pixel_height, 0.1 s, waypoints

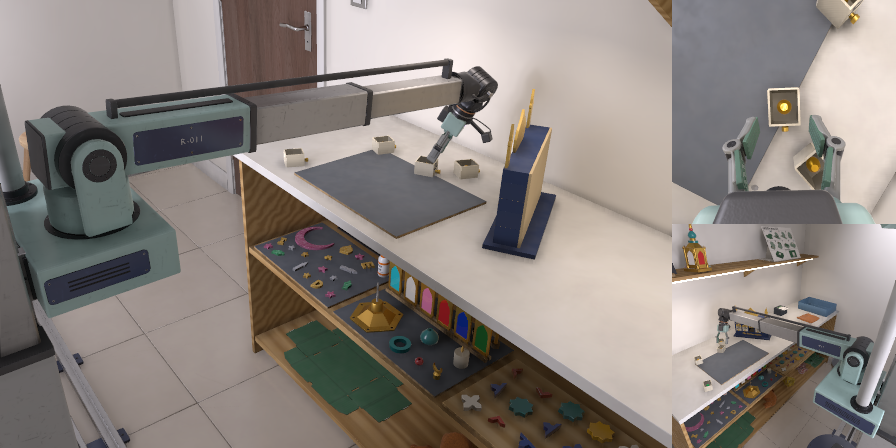R 282 728 1699, -39 90 18, 41 0 91, 64. Base. Camera 801, 0 49 87, 100 -1 0

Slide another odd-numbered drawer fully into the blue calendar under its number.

R435159050500502500500 B500500500
